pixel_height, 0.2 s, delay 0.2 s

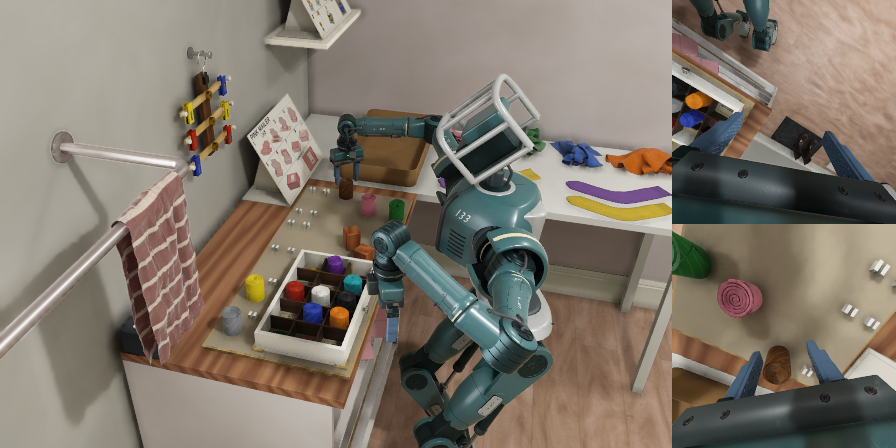R 42 1091 1989, 0 100 -1, -91 0 -41, 61. L 114 919 1055, 1 100 1, 9 1 -100, 110. Base. Camera 1210, 0 54 84, 100 0 0

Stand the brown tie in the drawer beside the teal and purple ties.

R346174105501505500500 L386316290
